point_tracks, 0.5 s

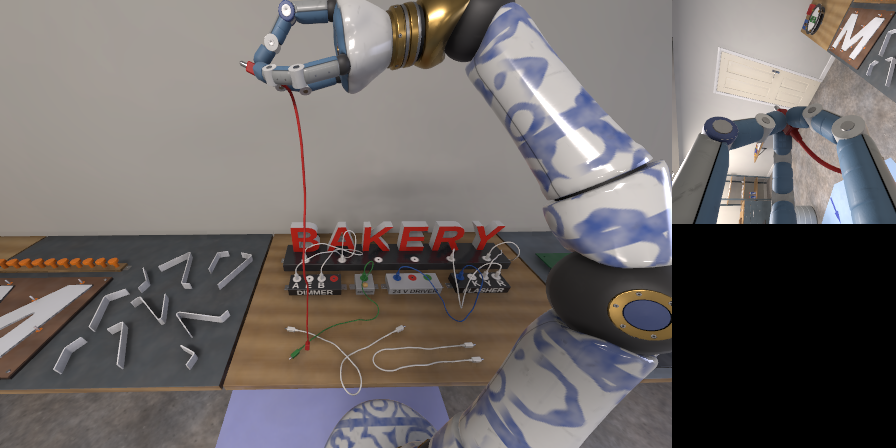R -85 -190 272, -98 18 4, 18 89 43, 4, tips 0 -6 143, 10 5 145, -11 5 144. Base. Camera 715, 0 -82 -58
0: (362.6, 45.3, 0.267)
1: (261.7, 54.3, 0.267)
2: (267.9, 77.8, 0.277)
3: (0.000, -0.006, 0.143)
4: (0.010, 0.005, 0.145)
5: (-0.011, 0.005, 0.144)
base: (0.000, 0.000, 0.000)

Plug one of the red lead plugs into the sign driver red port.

0: (362.7, 45.3, 0.266)
1: (261.3, 52.6, 0.266)
2: (268.3, 79.3, 0.278)
3: (0.000, -0.005, 0.143)
4: (-0.016, 0.000, 0.129)
5: (0.016, -0.001, 0.126)
